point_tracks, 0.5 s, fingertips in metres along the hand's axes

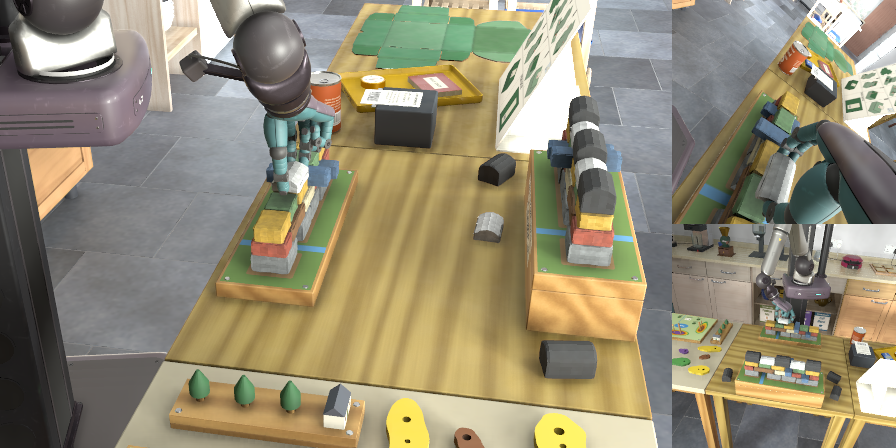R -60 -67 1143, 0 87 50, 23 -48 84, 50, tips 15 14 124, 24 79 125, 7 79 125, -10 43 56, -22 41 51. Base. Camera 627, 0 -87 -49
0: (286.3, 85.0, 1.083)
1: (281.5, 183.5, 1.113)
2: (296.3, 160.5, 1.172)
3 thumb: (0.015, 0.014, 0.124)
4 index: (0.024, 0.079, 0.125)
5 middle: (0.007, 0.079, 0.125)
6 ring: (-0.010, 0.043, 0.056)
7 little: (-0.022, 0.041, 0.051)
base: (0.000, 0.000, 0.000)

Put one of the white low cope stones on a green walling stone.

0: (279.1, 88.3, 1.077)
1: (276.9, 184.9, 1.112)
2: (286.9, 166.4, 1.160)
3 thumb: (0.018, 0.046, 0.116)
4 index: (0.022, 0.063, 0.122)
5 middle: (0.006, 0.062, 0.121)
7 little: (-0.021, 0.041, 0.052)
